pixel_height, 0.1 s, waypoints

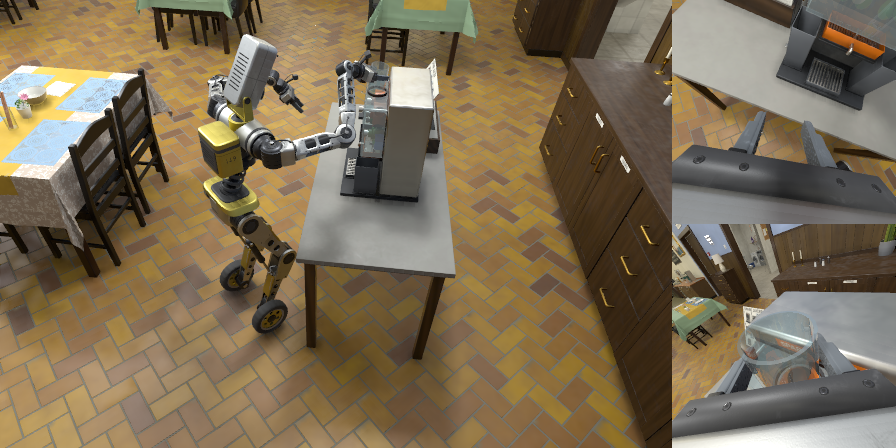R 221 934 1961, 77 33 54, 56 7 -83, 78. L -144 1200 2117, 64 77 3, 6 -1 -100, 50. Base. Camera 1487, 2 69 73, 100 -3 0

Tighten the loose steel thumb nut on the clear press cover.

R379073550500500500491 L300107286501500500500 B500500500
